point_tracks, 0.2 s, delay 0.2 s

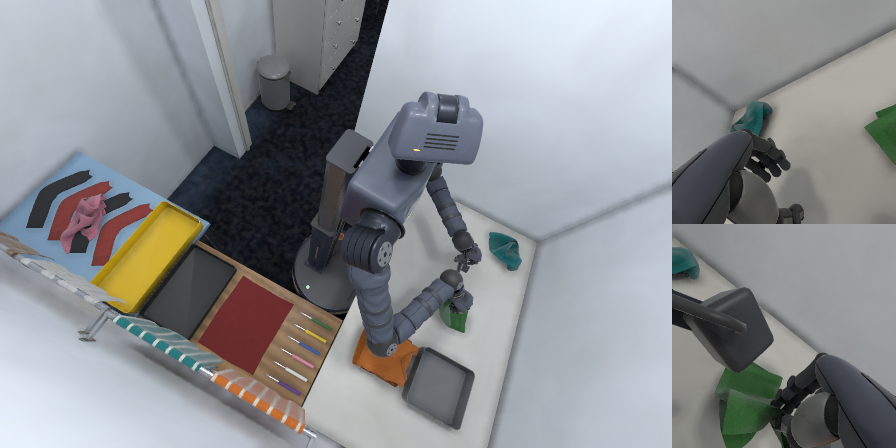R 459 296 1173, -12 37 92, 88 47 -7, 1, tips 13 36 124, 22 52 126, 4 52 128, -13 47 122, -28 49 110. L 552 162 1302, -12 37 92, -99 -13 -7, 40, tips 15 -19 124, 21 -75 125, 4 -74 125, -12 -75 122, -28 -77 109. Base. Camera 2085, 12 -37 -92
0: (468.4, 293.9, 1.063)
1: (449.7, 297.3, 1.174)
2: (454.5, 299.9, 1.172)
3: (0.013, 0.036, 0.124)
4: (0.022, 0.052, 0.126)
5: (0.004, 0.052, 0.128)
6: (-0.013, 0.047, 0.122)
7: (-0.028, 0.049, 0.110)
10: (477.3, 252.3, 1.191)
11: (455.3, 259.3, 1.300)
12: (468.6, 261.0, 1.304)
13: (0.015, -0.019, 0.124)
14: (0.021, -0.075, 0.125)
15: (0.004, -0.074, 0.125)
16: (-0.012, -0.075, 0.122)
17: (-0.028, -0.077, 0.109)
base: (0.000, 0.000, 0.000)

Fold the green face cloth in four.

0: (453.2, 290.2, 1.100)
1: (437.1, 294.2, 1.211)
2: (441.6, 296.6, 1.209)
3: (0.023, 0.082, 0.096)
4: (0.018, 0.025, 0.111)
5: (0.005, 0.034, 0.117)
15: (0.004, -0.075, 0.125)
